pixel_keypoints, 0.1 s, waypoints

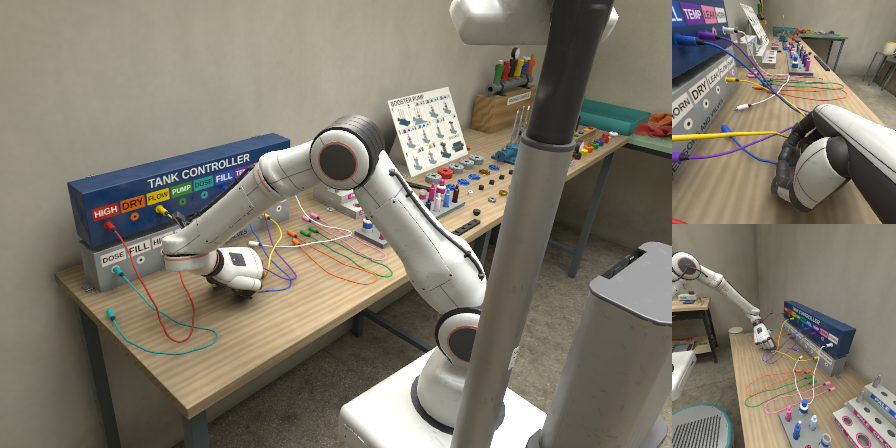R -262 150 1295, -29 54 79, 88 -18 45, 0, tips 26 55 155, 28 72 157, 9 62 91, -14 59 81, -31 59 73. Base. Camera 746, 6 -88 -46

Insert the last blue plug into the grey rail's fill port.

R401551489390587489398584490t499508496i500493495m500501499r500501499l501500500 B500500500
